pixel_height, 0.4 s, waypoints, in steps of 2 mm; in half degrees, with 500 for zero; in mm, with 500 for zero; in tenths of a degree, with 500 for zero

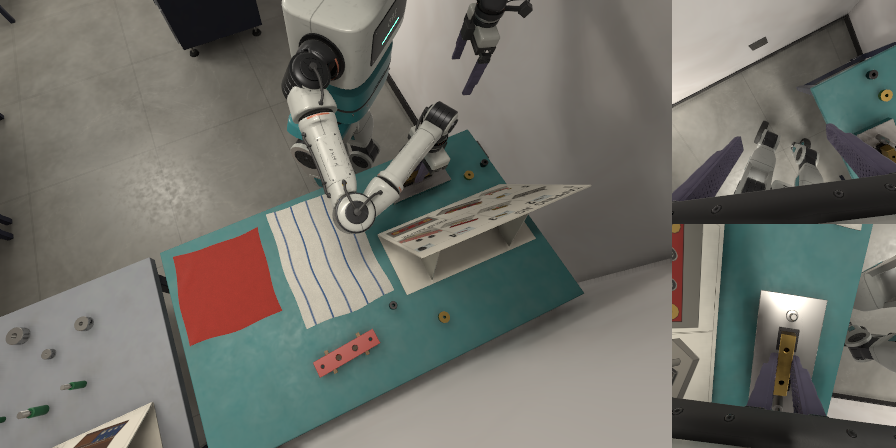R 226 867 484, 0 100 0, -40 0 92, 20. L 357 740 756, 0 100 0, 9 0 -100, 128. Base. Camera 1758, -2 94 35, 100 2 0

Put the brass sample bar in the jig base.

R416174446501500500518 L461071509 B500500500
